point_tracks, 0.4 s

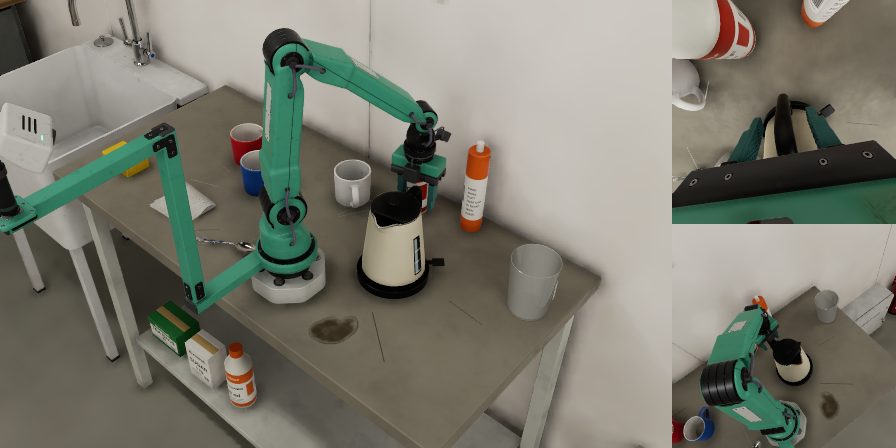R 182 -56 1700, 2 76 65, 86 32 -40, 59. Camera 2152, -2 -76 -65
0: (418.2, 154.7, 1.622)
1: (399.8, 192.9, 1.716)
2: (431.4, 203.6, 1.684)

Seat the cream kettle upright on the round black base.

0: (416.0, 128.1, 1.575)
1: (401.7, 168.6, 1.672)
2: (434.3, 177.3, 1.637)
